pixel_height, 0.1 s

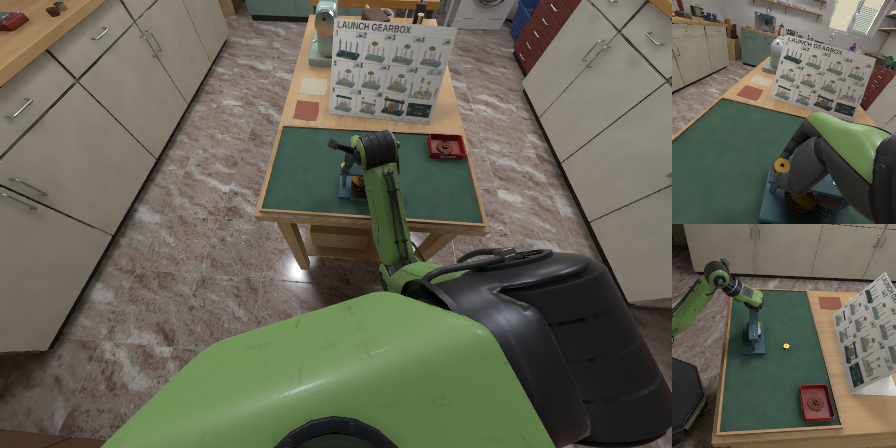R 27 512 451, -33 94 8, 25 1 97, 8, tips 13 31 124, 16 63 125, 7 44 69, -10 40 61. Base. Camera 639, 0 89 45, 100 0 0

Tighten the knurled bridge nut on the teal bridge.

R345165128501532529492t502508498i501492498m500500500r500500499 B500500500
